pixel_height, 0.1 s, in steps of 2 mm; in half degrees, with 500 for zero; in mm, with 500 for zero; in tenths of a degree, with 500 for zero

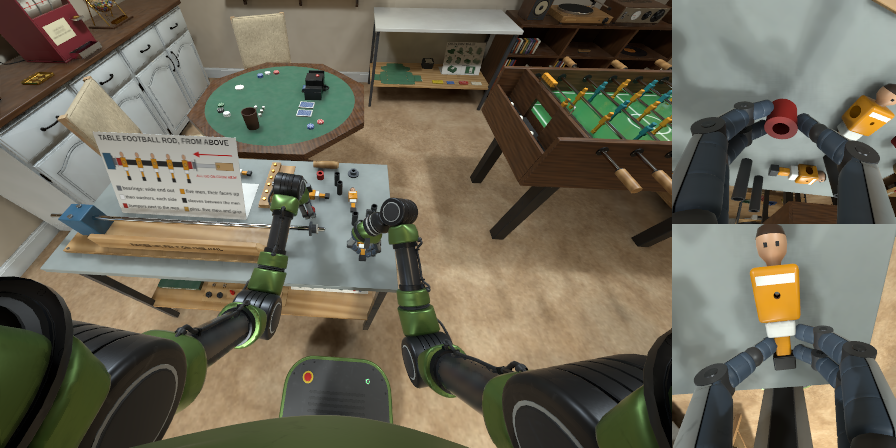R 91 714 387, 0 100 2, 100 0 -7, 15, tips 0 -15 144, 12 18 146, -12 16 146. L -98 717 563, 21 97 7, -18 -3 98, 23, tips 0 20 144, 12 -19 146, -12 -21 146. Base. Camera 1543, 0 82 57, 100 0 0

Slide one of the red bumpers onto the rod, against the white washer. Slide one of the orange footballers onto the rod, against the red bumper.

R368239445514509503486t500514494i500488495m500488495 L309203424520514528486t500486495i500512496m500511496 B500500500
